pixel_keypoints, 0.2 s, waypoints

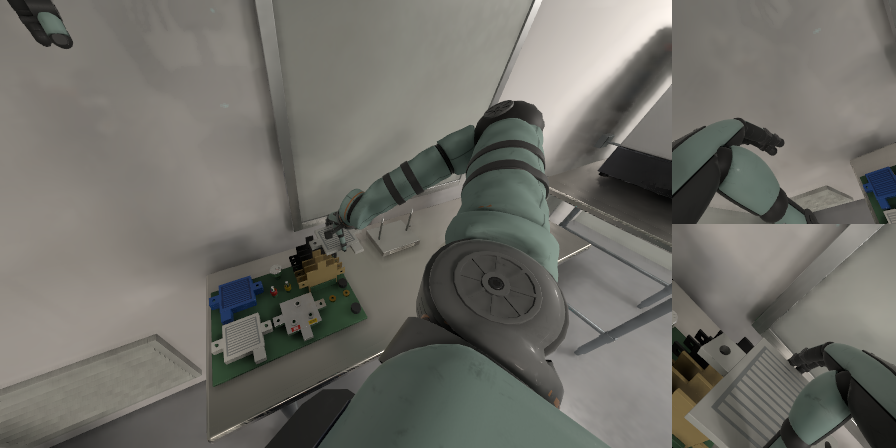R -1 37 684, -1 73 69, -41 -63 66, 81, tips 12 -18 99, 18 94 102, 3 94 103. L -257 -174 204, 0 75 66, 72 46 -52, 81, tips 13 10 103, 18 -89 104, 3 -90 105. Base. Head -46 41. Camera 693, 0 -75 -66

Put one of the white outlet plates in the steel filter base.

R514458540520520535505490533t499515504i499483505m500492501 L095051500222214502216212501 B500500500
